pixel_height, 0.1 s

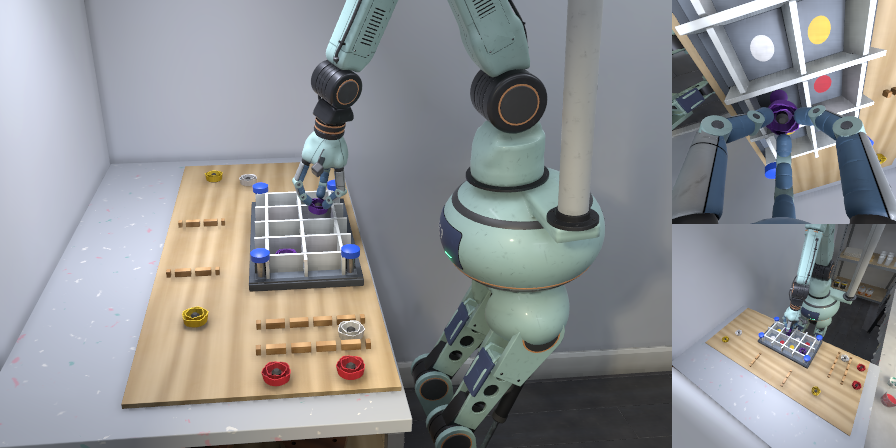R -36 586 1282, -15 98 13, -76 -19 62, 27, tips 0 -21 146, 18 10 146, -20 11 146. Base. Camera 685, 0 45 89, 100 0 0

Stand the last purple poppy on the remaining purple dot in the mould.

R318197098500500500485t500502499i496497498m504498499 B500500500
